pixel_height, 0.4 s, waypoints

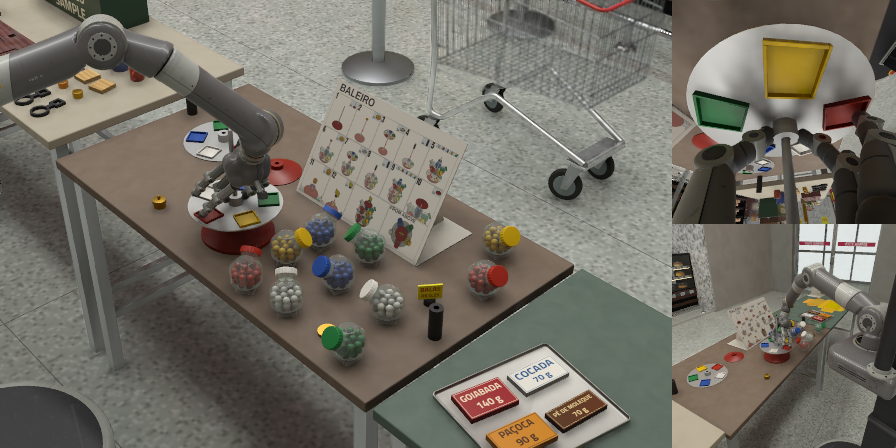R -258 1371 2068, -29 88 38, -89 -10 -45, 27, tips 0 -24 175, 30 97 176, 0 26 178, -30 94 176. Base. Camera 1493, -1 58 82, 100 1 0

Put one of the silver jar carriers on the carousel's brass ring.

R237208079500500500485t500522490i500500500m500466485r500500500
